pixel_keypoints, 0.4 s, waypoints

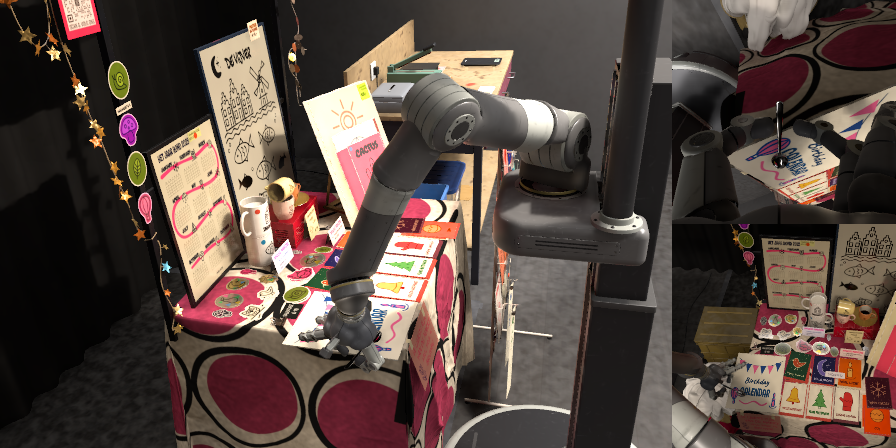R 36 308 1428, 3 69 72, -77 -44 46, 22, tips 0 -24 158, 30 122 159, 0 21 160, -30 122 160. Camera 913, -8 -89 -44

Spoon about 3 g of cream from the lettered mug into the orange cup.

R514649498t500500500i500503497m500500500r500505496
